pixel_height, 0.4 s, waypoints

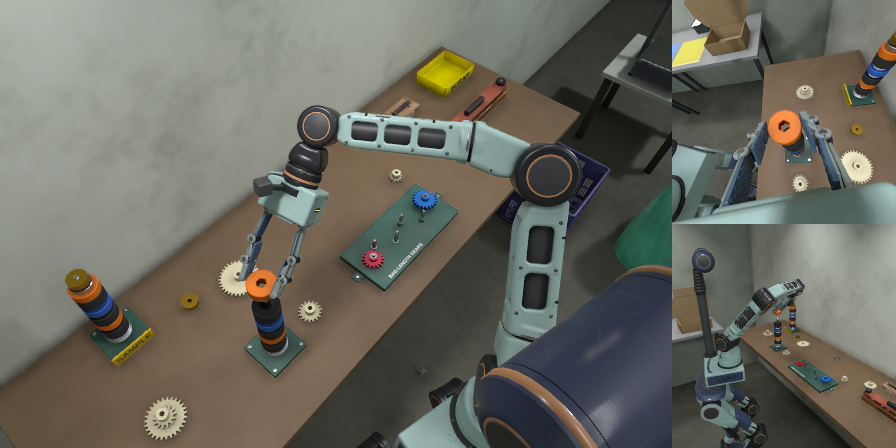R -122 770 451, -37 73 -58, -85 0 53, 54. Base. Camera 1071, 1 80 59, 100 -1 0

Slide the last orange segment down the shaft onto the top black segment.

R263280286501502499489 B500500500
